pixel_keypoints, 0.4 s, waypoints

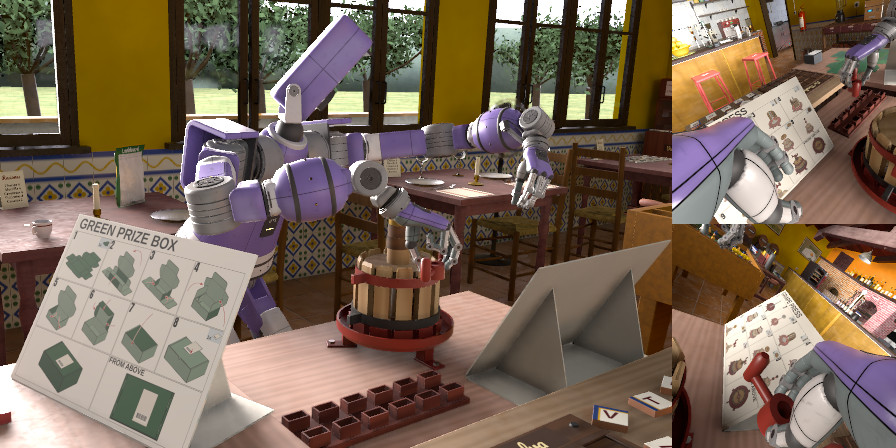R 193 79 1334, 17 96 23, 98 -18 2, 30, tips 15 24 124, 24 69 125, 6 70 125, -10 43 55. L 443 -55 1638, -36 92 14, -19 -22 96, 30, tips 15 -24 124, 23 -69 125, 7 -69 125, -10 -40 66. Base. Camera 616, 3 -98 -22

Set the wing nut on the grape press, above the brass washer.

R570409533570496535584490543t503535486i497483495m500484494r500499500 L701395500676461502687468498t500500500i500501500m500501500r500500499 B500500500
